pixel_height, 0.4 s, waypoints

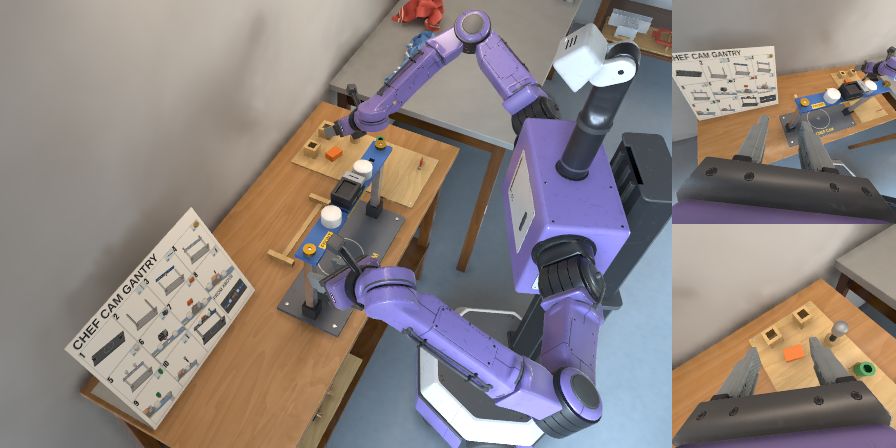R 21 1145 1299, -43 70 57, 80 0 60, 69. L -8 863 584, -46 64 61, 80 0 61, 42. Camera 1269, 1 78 63, 100 -1 0

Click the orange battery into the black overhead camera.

R333149000506483506500 L325272406
